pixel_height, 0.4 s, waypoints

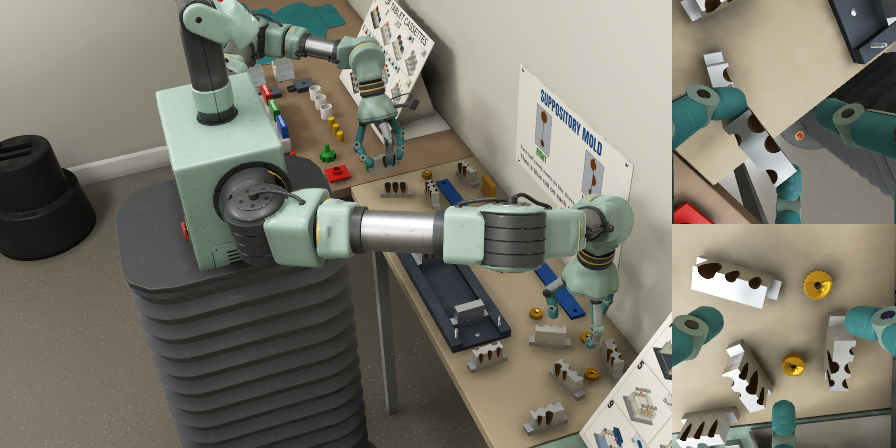R 342 1074 1051, -5 100 3, 90 6 -44, 85, tips 0 -50 146, 44 25 147, -44 25 147. L 15 1040 1584, 12 91 -41, 26 -42 -87, 53, tips 0 31 145, 34 -15 146, -33 -15 146. Base. Camera 1164, -6 61 79, 100 10 0

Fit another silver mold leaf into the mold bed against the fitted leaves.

R604334088499438494501t500500500i501500500m500500500 L385157124500500500485t500500500i488502498m511502498 B500500500
